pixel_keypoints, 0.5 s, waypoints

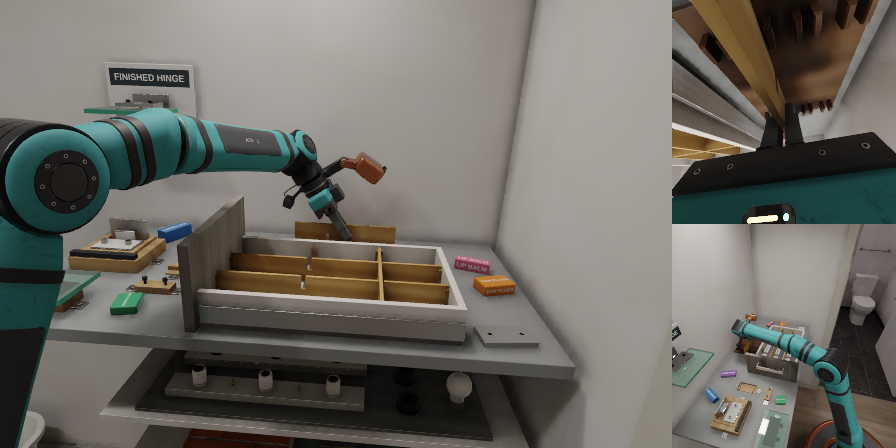R 24 22 1012, 53 82 23, 8 -32 94, 5. Base. Camera 398, 3 -95 -32

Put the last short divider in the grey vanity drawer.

R475421411505487440502483434 B500500500
